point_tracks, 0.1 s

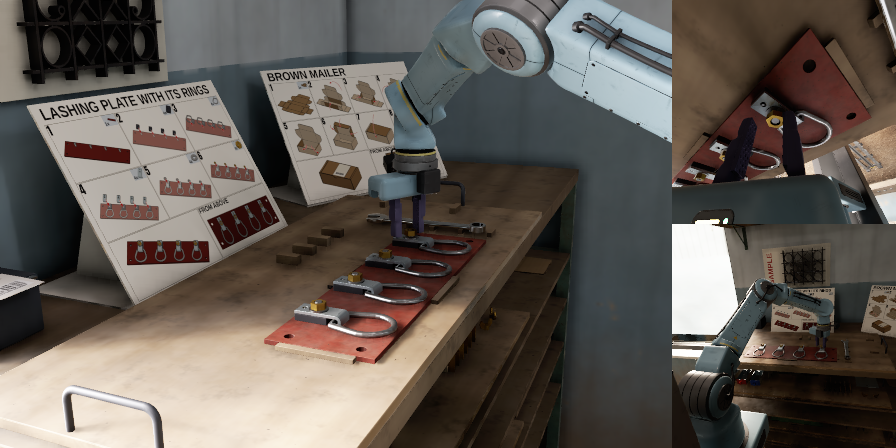R 126 2 1187, 3 97 26, 84 -16 51, 32. Base. Camera 1187, -2 -96 -26
0: (414.4, 149.0, 1.156)
1: (401.3, 226.8, 1.174)
2: (427.3, 221.4, 1.200)
base: (0.000, 0.000, 0.000)

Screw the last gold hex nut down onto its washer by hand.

0: (416.6, 149.2, 1.159)
1: (404.5, 227.1, 1.175)
2: (428.5, 221.1, 1.206)
